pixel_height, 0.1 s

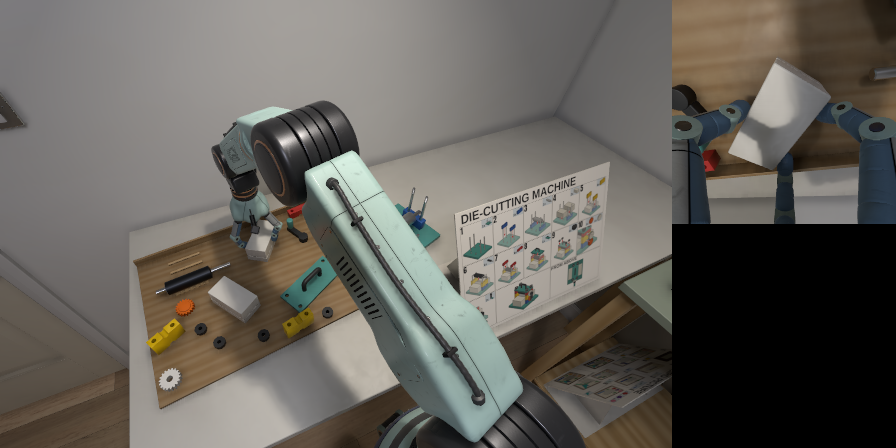R -209 670 566, 1 100 0, -98 1 18, 68, tips 0 -44 147, 34 22 146, -34 21 146. Base. Head -39 48. Camera 721, 0 74 67, 100 0 0

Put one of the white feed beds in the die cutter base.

R257234051500500500477t500519496i484487495m516488495 B500500500 E501500
